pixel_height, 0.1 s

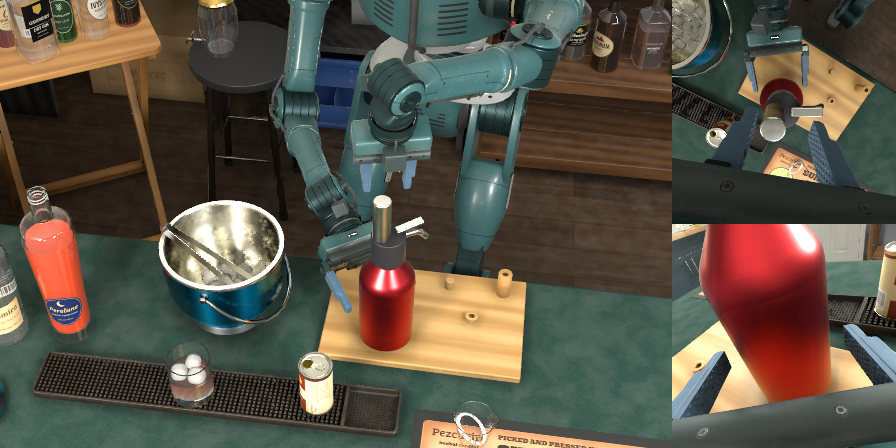R 56 1381 1251, 42 26 -87, -90 0 -44, 110. L 64 1113 1235, -3 98 18, 99 1 12, 50. Base. Camera 1467, -1 70 72, 100 1 0

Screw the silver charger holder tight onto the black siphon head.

R374284090500500500500 L388175355510456503500
